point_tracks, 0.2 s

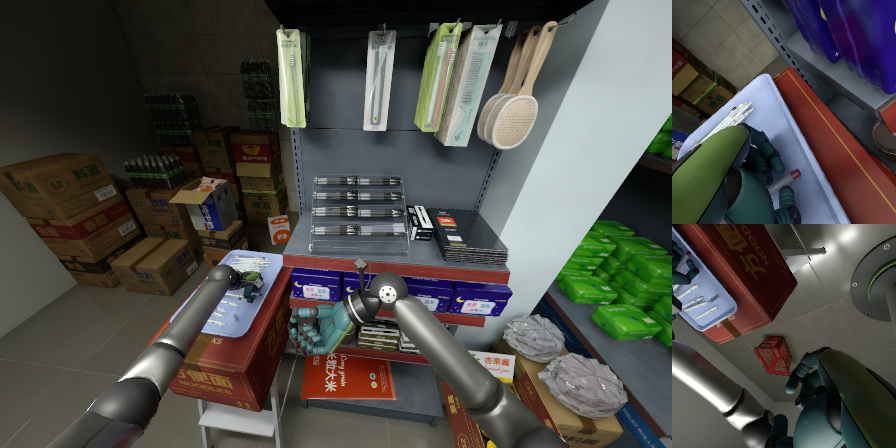R -100 215 483, -98 2 -19, -9 85 52, 14, tips 17 27 106, 17 68 107, 6 43 74, -10 40 66, -21 39 59. L -296 265 859, 0 85 53, -17 53 -83, 7, tips 18 -31 106, 18 -62 107, 6 -43 75, -10 -40 66, -22 -39 60. Camera 1473, 0 -84 -53
0: (343.1, 320.4, 0.506)
1: (286.9, 320.9, 0.475)
2: (287.3, 330.9, 0.492)
3: (0.017, 0.027, 0.106)
4: (0.017, 0.068, 0.107)
5: (0.006, 0.043, 0.074)
6: (-0.010, 0.040, 0.066)
7: (-0.021, 0.039, 0.059)
10: (248.8, 270.6, 0.795)
11: (253.5, 297.3, 0.848)
12: (256.9, 291.6, 0.870)
13: (0.018, -0.031, 0.106)
14: (0.018, -0.062, 0.107)
15: (0.006, -0.043, 0.075)
16: (-0.010, -0.040, 0.066)
17: (-0.022, -0.039, 0.060)

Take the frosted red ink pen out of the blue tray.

0: (343.1, 320.4, 0.506)
1: (286.9, 320.8, 0.475)
2: (287.3, 330.8, 0.492)
3: (0.018, 0.026, 0.106)
5: (0.006, 0.043, 0.075)
6: (-0.010, 0.040, 0.067)
10: (248.9, 271.1, 0.795)
11: (253.8, 297.5, 0.849)
12: (256.8, 292.4, 0.869)
13: (0.018, -0.034, 0.106)
14: (0.018, -0.060, 0.108)
15: (0.006, -0.044, 0.074)
16: (-0.011, -0.040, 0.066)
17: (-0.021, -0.039, 0.059)
